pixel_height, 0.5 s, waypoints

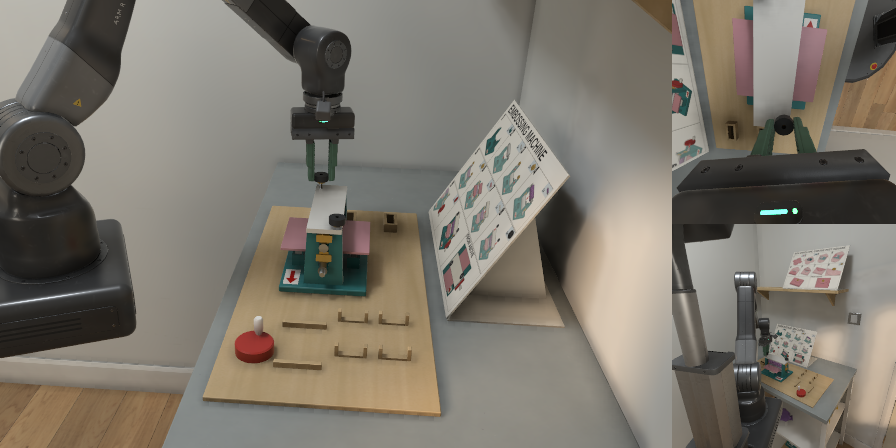R -13 439 1117, 0 100 0, -99 0 -12, 26. Base. Camera 600, 1 44 90, 100 -3 0

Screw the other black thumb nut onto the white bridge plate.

R320176154500499501474 B500500500
